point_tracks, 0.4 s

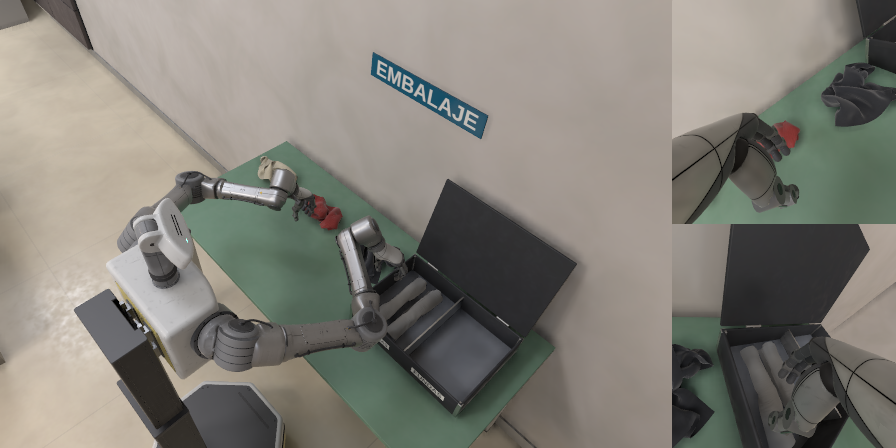R 186 165 1759, -10 66 75, 97 22 -6, 49, tips 13 18 134, 25 83 135, 7 84 135, -11 84 131. L -130 -34 1919, -14 74 66, -69 40 -60, 43, tips 14 -21 134, 25 -81 135, 6 -81 135, -12 -81 132. Base. Camera 1603, 2 -67 -75
0: (393.3, 248.3, 1.669)
1: (377.6, 266.9, 1.761)
2: (396.6, 271.3, 1.756)
3: (0.013, 0.018, 0.134)
4: (0.025, 0.083, 0.135)
5: (0.007, 0.084, 0.135)
6: (-0.011, 0.084, 0.131)
10: (304.8, 190.3, 1.840)
11: (295.7, 217.5, 1.900)
12: (307.5, 211.2, 1.938)
13: (0.014, -0.021, 0.134)
14: (0.025, -0.081, 0.135)
15: (0.006, -0.081, 0.135)
16: (-0.012, -0.081, 0.132)
base: (0.000, 0.000, 0.000)

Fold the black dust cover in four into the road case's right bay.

0: (389.5, 241.7, 1.678)
1: (372.7, 262.9, 1.760)
2: (390.5, 263.7, 1.770)
3: (0.013, 0.021, 0.134)
4: (0.025, 0.081, 0.135)
5: (0.007, 0.082, 0.135)
6: (-0.011, 0.081, 0.131)
10: (313.8, 189.2, 1.841)
11: (303.7, 216.6, 1.898)
12: (315.6, 210.7, 1.938)
